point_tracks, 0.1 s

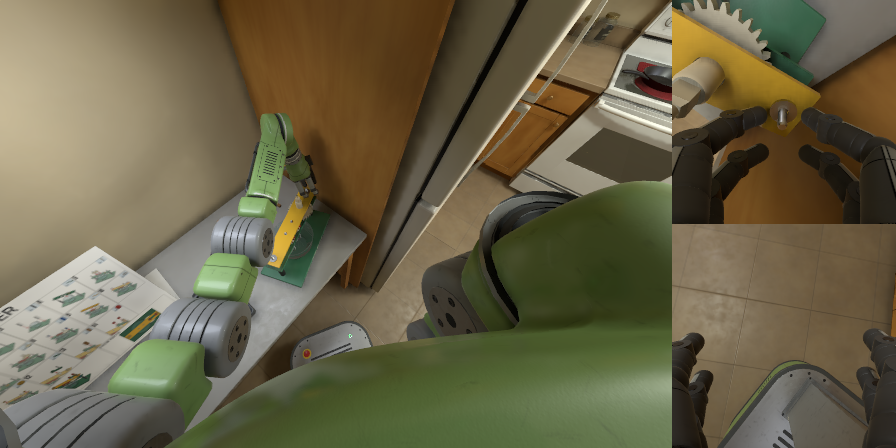R 313 692 865, 37 69 62, -49 71 -50, 126, tips 18 -74 147, 18 74 147, -18 74 147, -18 -74 147. L -92 -130 794, 24 44 86, -20 -85 49, 27, tips 18 21 146, 18 -22 146, -18 -21 147, -18 21 147. Base. Head -20 60. Camera 1660, 0 -50 -87
0: (411.2, 395.4, 0.791)
1: (421.9, 382.1, 0.901)
2: (410.0, 424.2, 0.828)
3: (0.018, -0.074, 0.147)
4: (0.018, 0.074, 0.147)
5: (-0.018, 0.074, 0.147)
6: (-0.018, -0.074, 0.147)
10: (295.8, 163.6, 0.691)
11: (308.2, 181.2, 0.806)
12: (310.1, 191.4, 0.783)
13: (0.018, 0.021, 0.146)
14: (0.018, -0.022, 0.146)
15: (-0.018, -0.021, 0.147)
16: (-0.018, 0.021, 0.147)
base: (0.000, 0.000, 0.000)
head: (-0.348, 1.048)

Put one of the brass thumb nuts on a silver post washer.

0: (411.2, 395.5, 0.791)
1: (421.9, 382.1, 0.901)
2: (410.0, 424.3, 0.828)
10: (294.1, 160.3, 0.677)
11: (307.0, 178.7, 0.792)
12: (308.9, 189.2, 0.769)
14: (0.018, -0.021, 0.146)
15: (-0.018, -0.021, 0.146)
16: (-0.018, 0.022, 0.147)
